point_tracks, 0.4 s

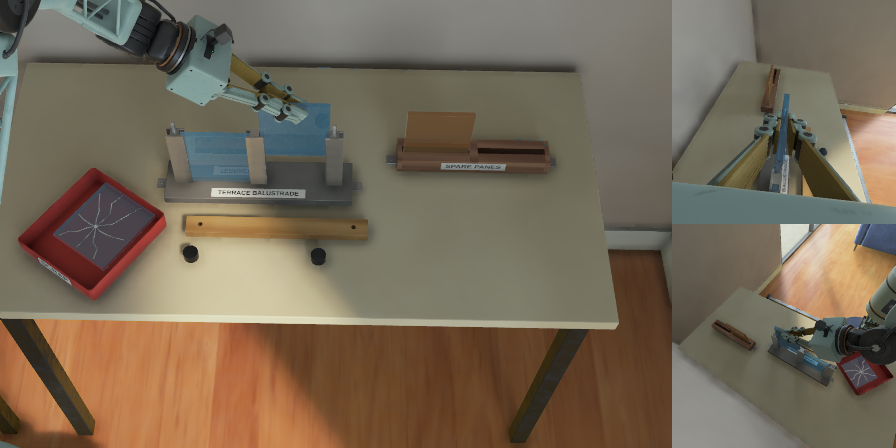R -78 -212 1721, 77 34 53, -2 85 -52, 10. Camera 1614, 1 -52 -85
0: (238.0, 79.7, 1.657)
1: (292.6, 100.9, 1.729)
2: (292.0, 113.9, 1.713)

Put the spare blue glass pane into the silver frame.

0: (240.7, 103.0, 1.713)
1: (293.4, 123.5, 1.784)
2: (292.8, 134.7, 1.770)
